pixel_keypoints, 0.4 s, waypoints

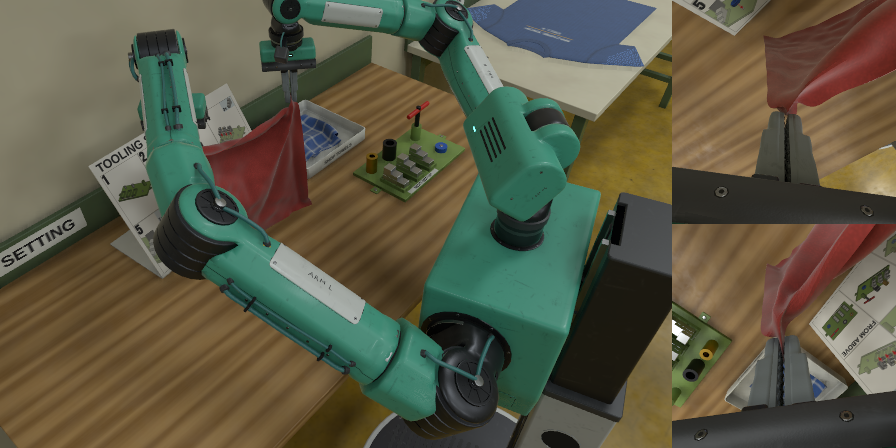R -98 -278 1252, 1 72 69, -99 10 -10, 3. L -288 -130 1090, 0 72 69, 100 -4 4, 2. Base. Camera 1023, -1 -72 -69

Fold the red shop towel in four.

R448241509459317509446318508 L340330504357411504348411504 B500500500
